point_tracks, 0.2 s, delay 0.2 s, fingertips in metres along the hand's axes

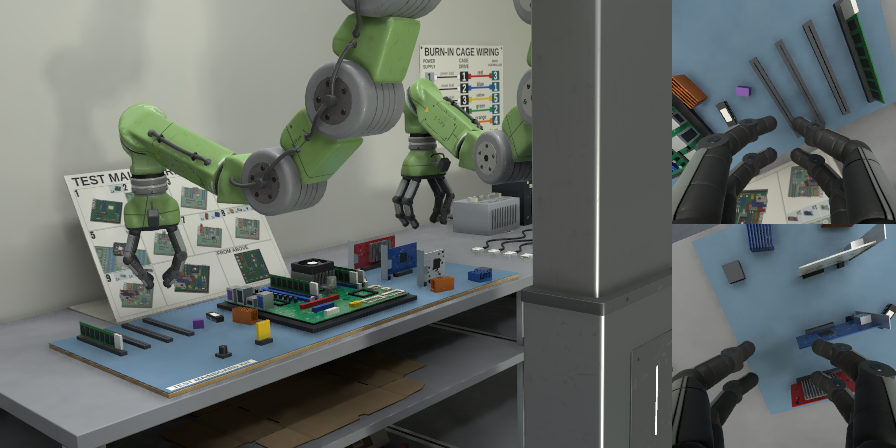R 190 -10 1719, 4 99 16, -87 11 -47, 56, tips 19 -36 146, 18 36 147, -18 36 147, -18 -36 147. L -307 93 1381, 4 97 23, -97 9 -21, 14, tips 19 15 147, 18 -15 147, -18 -15 146, -18 15 147. Base. Camera 1258, -4 -99 -16
0: (422.0, 162.5, 1.700)
1: (437.7, 216.3, 1.737)
2: (408.7, 220.2, 1.701)
3 thumb: (0.019, -0.036, 0.146)
4 index: (0.018, 0.036, 0.147)
5 middle: (-0.018, 0.036, 0.147)
6 ring: (-0.018, -0.036, 0.147)
10: (150.6, 208.7, 1.354)
11: (147.0, 277.7, 1.377)
12: (167.1, 275.6, 1.385)
13 thumb: (0.019, 0.015, 0.147)
14 index: (0.018, -0.015, 0.147)
15 middle: (-0.018, -0.015, 0.146)
16 ring: (-0.018, 0.015, 0.147)
base: (0.000, 0.000, 0.000)

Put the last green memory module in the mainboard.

0: (421.8, 162.6, 1.700)
1: (437.6, 216.4, 1.738)
2: (408.5, 220.3, 1.702)
10: (90.7, 221.3, 1.310)
11: (84.8, 293.0, 1.328)
12: (104.5, 289.3, 1.349)
15 middle: (-0.018, -0.015, 0.147)
